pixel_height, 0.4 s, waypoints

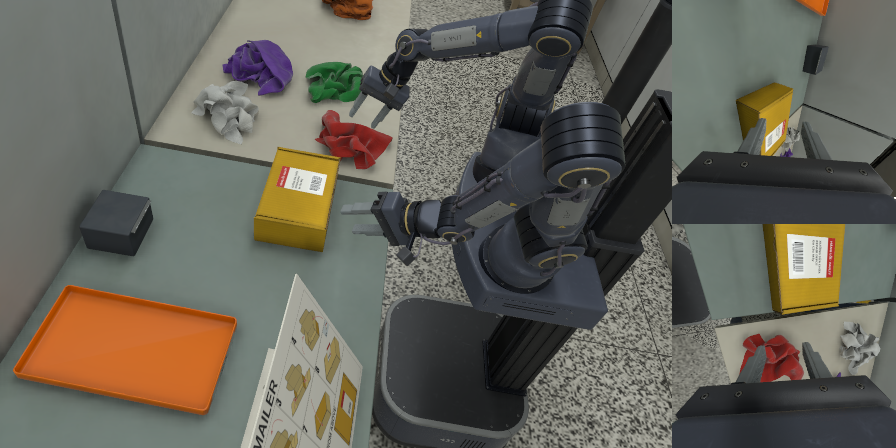R 158 766 1075, -36 93 4, -92 -37 11, 52. L 125 782 739, -79 50 37, -51 -86 6, 50. Base. Camera 958, 8 73 68, 99 -11 0

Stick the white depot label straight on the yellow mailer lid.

R366113197500500500500 L352219176500500500500 B500499500
